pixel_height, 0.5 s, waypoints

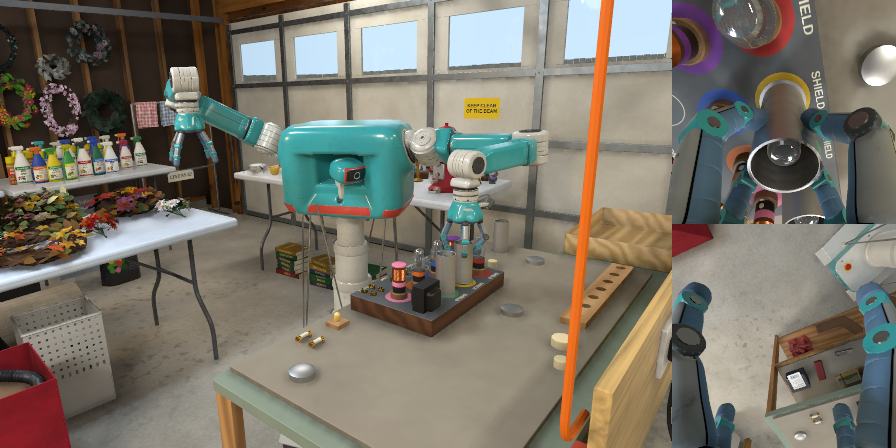R -411 182 1398, 0 100 0, 93 0 -36, 126, tips 0 -73 123, 72 0 123, 0 72 123, -72 0 123. L 303 404 1166, -1 100 -2, 98 0 -20, 40, tips 0 26 122, 26 0 122, 0 -27 122, -28 0 122. Base. Camera 546, -1 27 96, 100 4 0

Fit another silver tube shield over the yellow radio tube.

R192157364500500500500t500500500i500500500m500500500r500500500 L463252135500500500485t500496498i493500498m500506498r506500498 B500500500
